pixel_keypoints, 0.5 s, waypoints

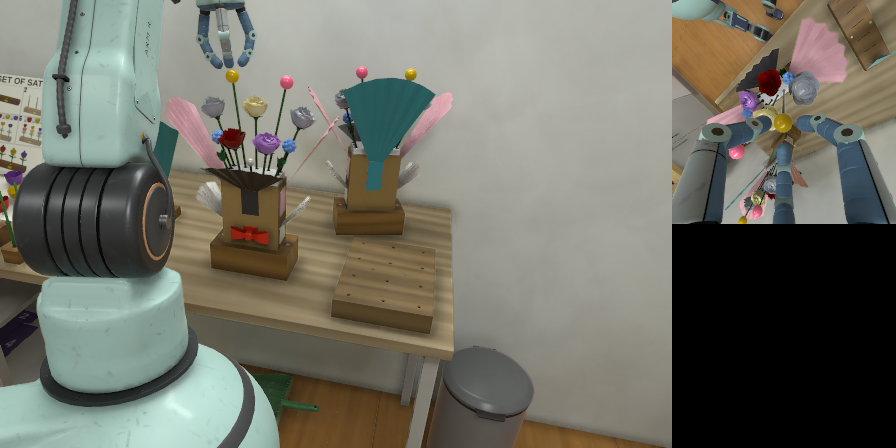R -203 -312 939, 8 94 34, -15 -32 93, 34, tips 0 -25 146, 21 13 146, -22 13 146. Base. Camera 570, 7 -88 -47

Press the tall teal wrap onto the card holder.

R383150499t500500500i500500500m500500500 B503502502
